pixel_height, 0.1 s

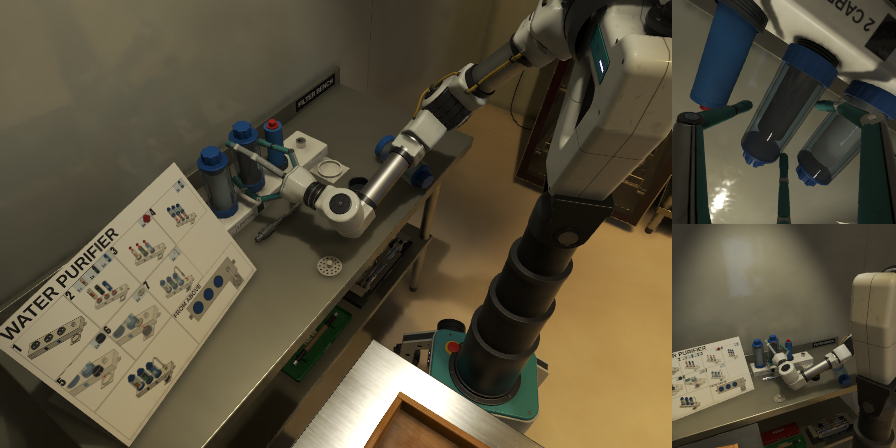R -218 737 880, -81 -3 58, -58 0 -81, 108, tips 0 -61 200, 52 30 199, -52 30 199. Base. Camera 884, 0 74 67, 100 0 0

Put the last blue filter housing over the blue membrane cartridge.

R249154162500500500510t500495499i504503500m496503500 B500500500
